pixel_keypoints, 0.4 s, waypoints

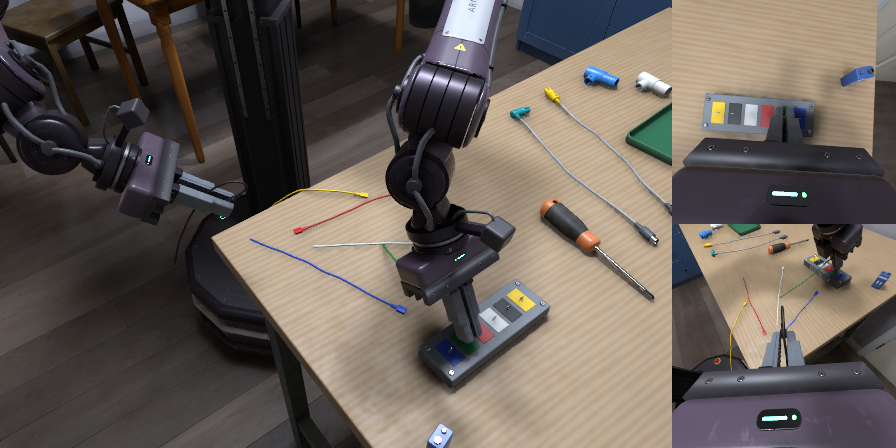R -150 -28 696, 84 32 44, 10 71 -70, 9. L 161 127 641, 33 88 33, -81 45 -37, 4. Camera 605, -4 -70 -72

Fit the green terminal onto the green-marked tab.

R297421498388462494387479503 L604522498625658497636646495
